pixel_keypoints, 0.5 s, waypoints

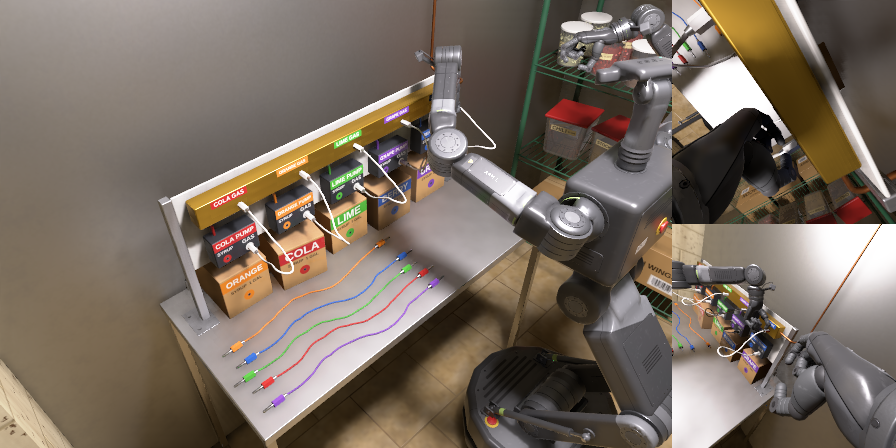R 691 -461 1487, -40 77 49, -89 -46 0, 18, tips 17 24 106, 17 70 108, 6 44 74, -10 40 66, -21 39 59. L 367 -377 1583, 57 -5 82, 38 -87 -31, 7, tips 18 -32 106, 18 -62 108, 7 -45 63, -10 -43 56, -22 -42 51. Base. Camera 1103, -6 -76 -64

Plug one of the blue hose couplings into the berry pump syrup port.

R758207499738271499725260499t500500500i500501499m500500500r500500500l500500499 L606314470626307468616338476t498528517i497471517m500501510r500502507l500502507 B500500500
